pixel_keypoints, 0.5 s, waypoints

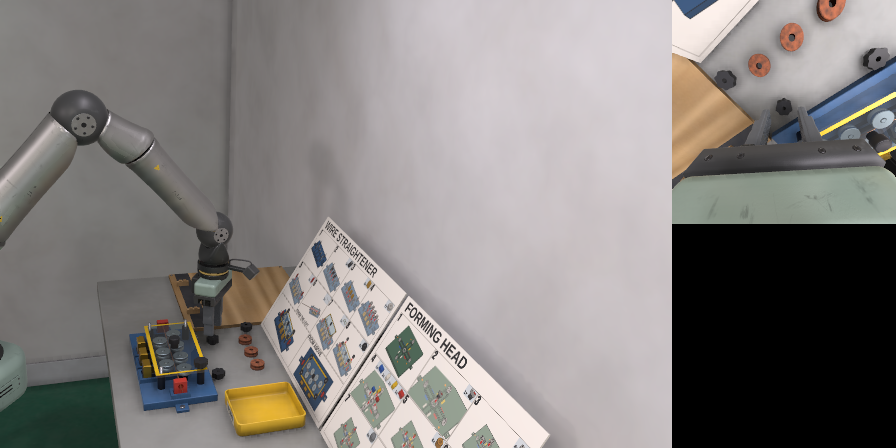R -271 222 1621, -7 94 33, -20 31 -93, 39. Base. Camera 807, 7 -94 -33

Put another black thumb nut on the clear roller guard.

R378593506381658506372676506 B500500500
